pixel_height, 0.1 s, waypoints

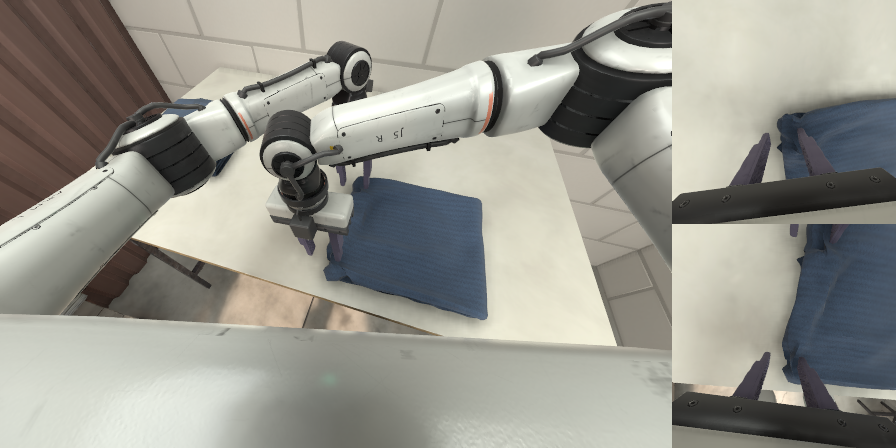R -24 427 206, 11 99 -4, 96 -12 -27, 50. L 49 428 406, 11 99 -4, 96 -12 -27, 50. Base. Head 3 57. Camera 468, 0 84 54, 100 0 0

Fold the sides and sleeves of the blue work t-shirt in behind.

R320244063501500502500 L350174061499500498500 B500500500 E501500
